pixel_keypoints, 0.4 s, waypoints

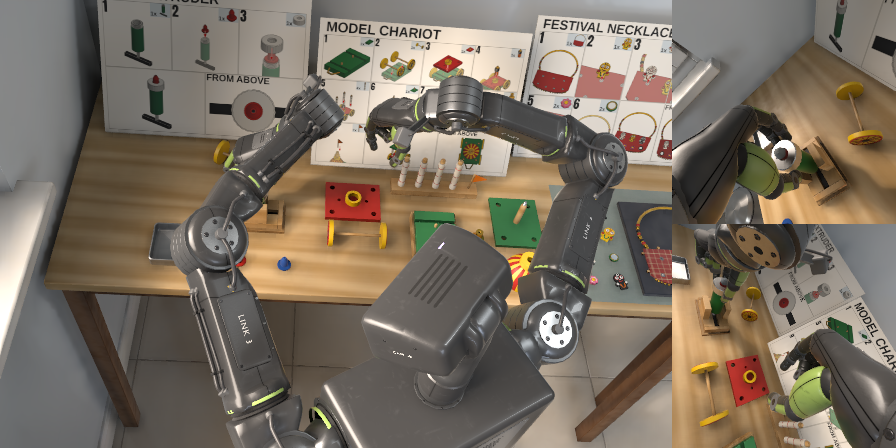R 86 -128 1251, -9 59 81, -70 -62 37, 20, tips 15 22 124, 15 71 125, 6 43 74, -10 40 66, -21 39 60. L -144 -86 1291, -7 58 81, 99 11 1, 39, tips 16 -20 124, 24 -74 125, 6 -74 125, -10 -43 56, -22 -42 51. Base. Camera 1132, 9 -58 -81

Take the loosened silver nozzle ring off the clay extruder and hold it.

R557319499t500500500i500500500m499501500r500500500l500500500 L420362499432446488410413509t499501500m500500500r500501502l500500503 B500500500
